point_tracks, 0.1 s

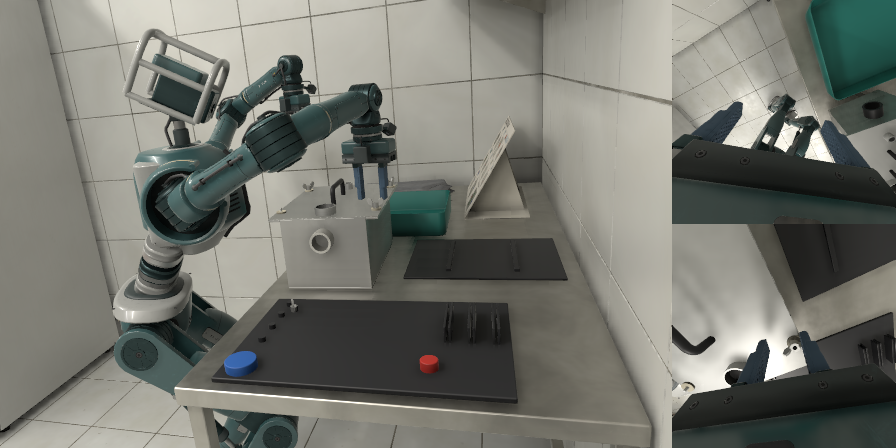R 81 -67 1151, 10 96 28, 89 4 -46, 43. L -118 -281 1619, 10 96 27, 59 16 -79, 110. Base. Camera 464, -10 -96 -27
0: (366.8, 139.3, 1.118)
1: (358.5, 192.8, 1.166)
2: (384.5, 193.1, 1.137)
10: (292.7, 94.4, 1.587)
11: (308.9, 134.0, 1.568)
12: (286.8, 133.1, 1.670)
base: (0.000, 0.000, 0.000)

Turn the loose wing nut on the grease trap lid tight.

0: (361.9, 141.7, 1.095)
1: (352.8, 196.7, 1.139)
2: (380.7, 196.2, 1.117)
10: (292.7, 94.4, 1.586)
11: (308.9, 134.0, 1.567)
12: (286.7, 133.1, 1.670)
